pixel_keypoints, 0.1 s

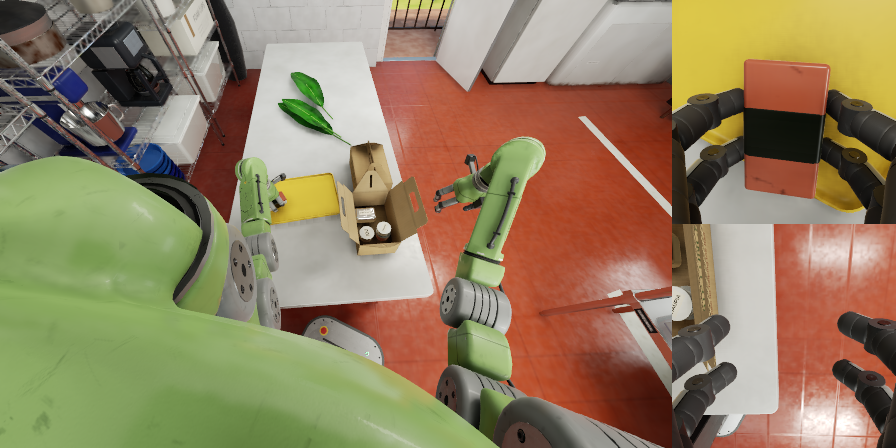R 356 -63 689, -2 26 97, 100 -7 4, 69, tips 18 -43 147, 18 43 146, -18 43 146, -18 -43 146. L -259 -100 951, 3 27 96, 56 79 -24, 45, tips 19 31 147, 18 -30 146, -18 -30 146, -18 31 146. Base. Camera 824, 0 -49 -87

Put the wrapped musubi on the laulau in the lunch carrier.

R638444500599469499630466500t500500500i500500500m500501500r500499500 L428437463440463469435450466t500493499i500510498m500509498r500490498 B500500500
